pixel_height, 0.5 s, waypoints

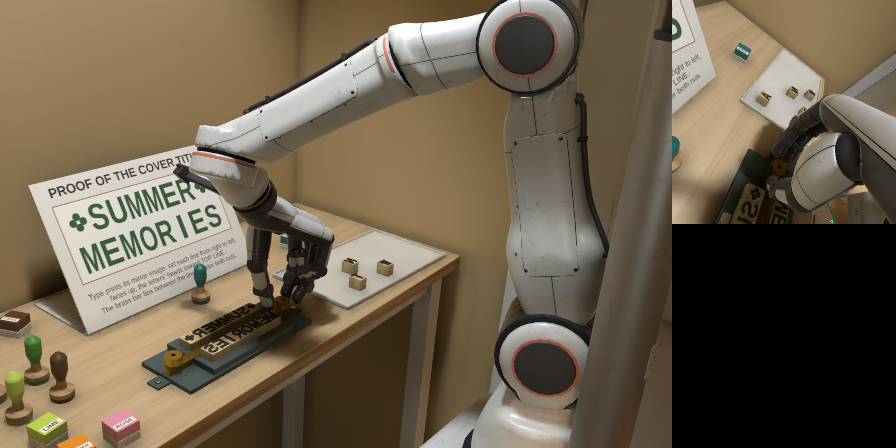R -64 528 1004, -1 100 -2, 66 2 75, 30, tips 22 41 176, 34 92 178, 9 93 178, -14 59 85, -31 57 77. Base. Camera 571, 2 37 93, 100 -5 0

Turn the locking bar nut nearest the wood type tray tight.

R281296038502411501487t500509499i500493499m499492499r500498507l502499506 B500500500
